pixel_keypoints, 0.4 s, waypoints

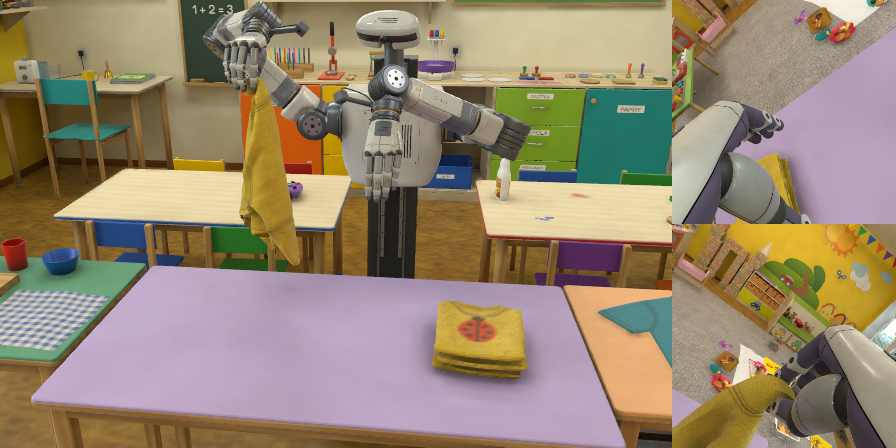R -183 -296 1389, -6 99 -14, -12 -15 -98, 0, tips 16 37 124, 23 52 126, 2 48 126, -12 47 122, -28 49 109. L 80 -81 1377, -2 93 37, 13 -36 92, 96, tips 15 12 123, 21 -106 124, 4 -106 125, -13 -107 122, -28 -104 102. Camera 752, -1 -93 -37

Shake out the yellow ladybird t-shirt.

R418213500t502530487i496483492m503492496l500501501 L546377511536443512530469513
